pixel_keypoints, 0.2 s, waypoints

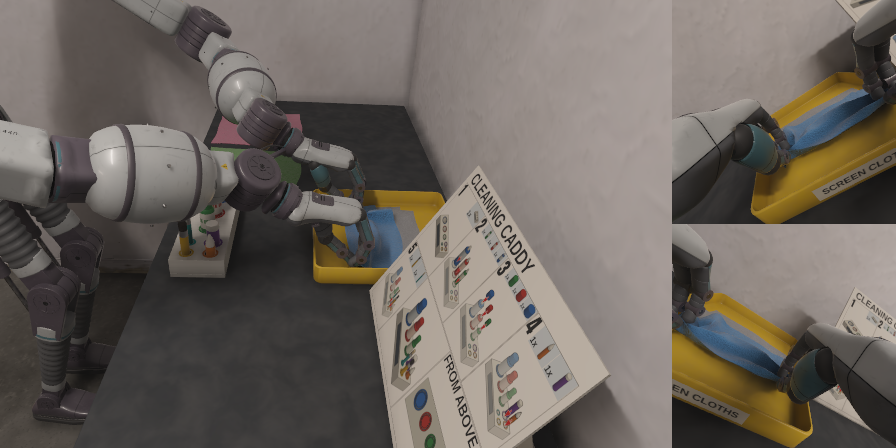R 33 61 976, 30 79 53, 95 -26 -15, 0, tips 22 52 151, 28 70 154, 6 57 150. L 23 -48 1144, 29 80 52, -96 26 14, 0, tips 23 -58 151, 29 -77 153, 6 -66 154. Base. Camera 611, 6 -84 -54

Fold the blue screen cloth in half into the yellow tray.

R496470500510548500520544500t503519492i501483494m500502501 L492397500504468500512465500t501481491i500511496m501506496 B500500500
